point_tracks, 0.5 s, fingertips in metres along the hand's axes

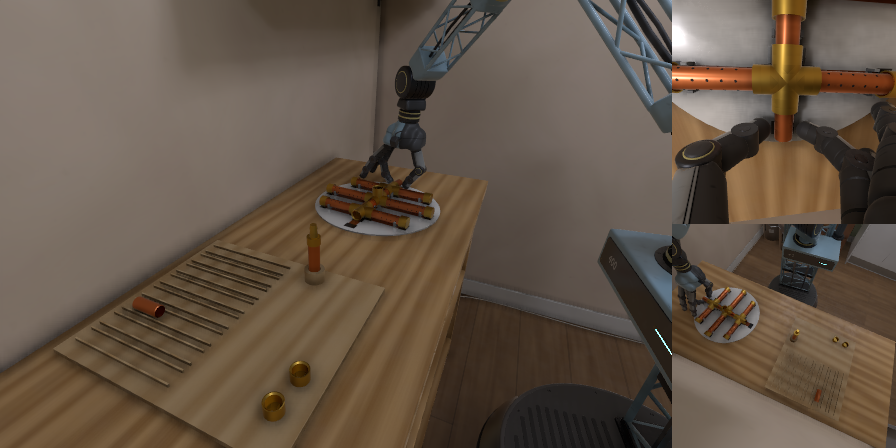R 187 -134 1118, -8 87 49, -84 -32 43, 29, tips 0 -28 176, 30 102 173, 0 24 178, -30 103 173. Base. Camera 437, 1 -88 -47
0: (403.9, 139.5, 1.059)
1: (404.7, 180.7, 1.107)
2: (389.9, 176.4, 1.128)
3 thumb: (0.000, -0.028, 0.176)
4 index: (0.030, 0.102, 0.173)
5 middle: (0.000, 0.024, 0.178)
6 ring: (-0.030, 0.103, 0.173)
base: (0.000, 0.000, 0.000)

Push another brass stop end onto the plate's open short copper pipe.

0: (406.3, 114.9, 1.023)
1: (408.4, 158.9, 1.070)
2: (390.2, 154.1, 1.095)
3 thumb: (0.000, -0.032, 0.176)
4 index: (0.030, 0.124, 0.157)
5 middle: (0.000, 0.029, 0.178)
6 ring: (-0.030, 0.123, 0.158)
base: (0.000, 0.000, -0.001)
